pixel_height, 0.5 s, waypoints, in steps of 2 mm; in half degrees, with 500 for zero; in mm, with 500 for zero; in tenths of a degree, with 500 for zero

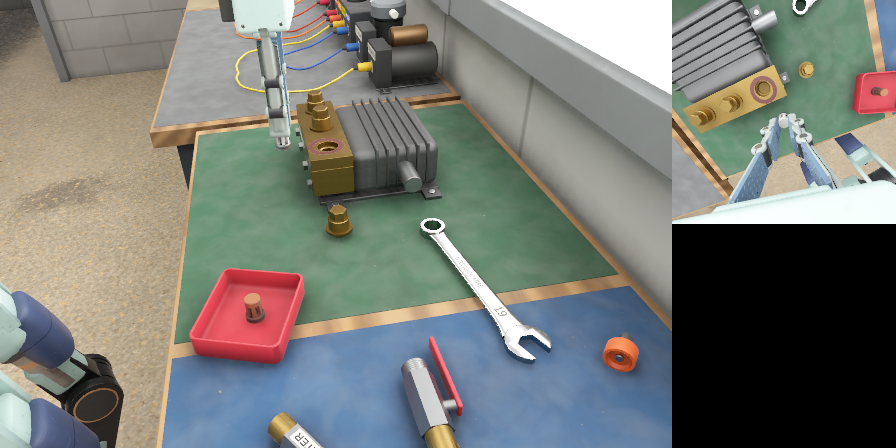R -91 288 651, 0 100 0, 1 0 -100, 16. Base. Camera 1275, -3 58 81, 100 6 0

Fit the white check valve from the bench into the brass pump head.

R324110491500483500494 B500500500
